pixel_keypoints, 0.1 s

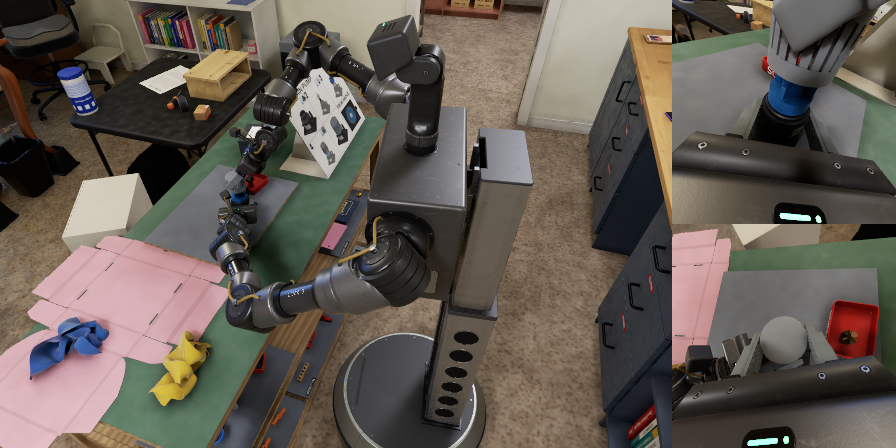R -313 -140 1363, -64 50 59, 11 -69 71, 56. L -306 -64 1430, -10 -40 91, 99 -12 6, 58. Base. Camera 968, -4 -72 -69

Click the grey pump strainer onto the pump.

R419408516396451518402431512 L401492502415469502395472502 B500500500
